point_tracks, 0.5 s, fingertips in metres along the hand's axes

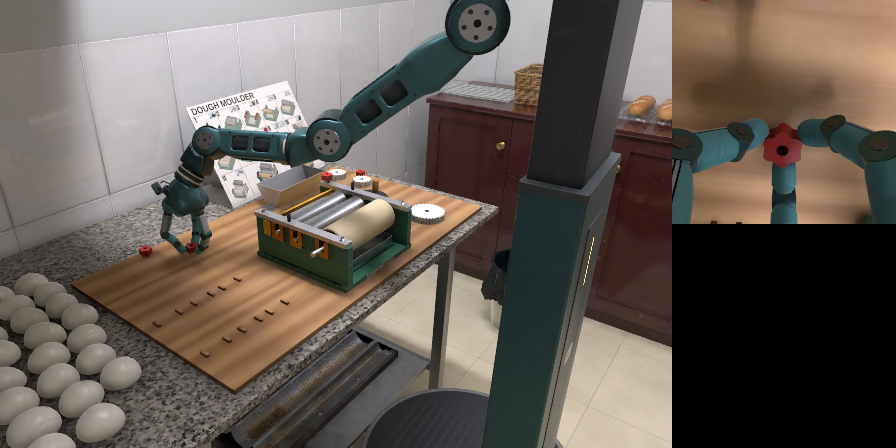R -326 49 1252, 1 89 45, 90 -20 39, 24, tips 0 -21 152, 17 10 152, -17 10 152. Base. Camera 644, -1 -90 -44
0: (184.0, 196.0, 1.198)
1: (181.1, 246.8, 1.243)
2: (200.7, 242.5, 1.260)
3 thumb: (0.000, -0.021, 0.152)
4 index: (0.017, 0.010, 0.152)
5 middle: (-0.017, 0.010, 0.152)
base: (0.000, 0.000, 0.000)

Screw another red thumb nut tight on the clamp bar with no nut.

0: (183.2, 190.8, 1.193)
1: (183.7, 241.3, 1.241)
2: (196.8, 238.5, 1.252)
3 thumb: (0.000, -0.010, 0.146)
4 index: (0.002, 0.002, 0.143)
5 middle: (-0.003, 0.002, 0.144)
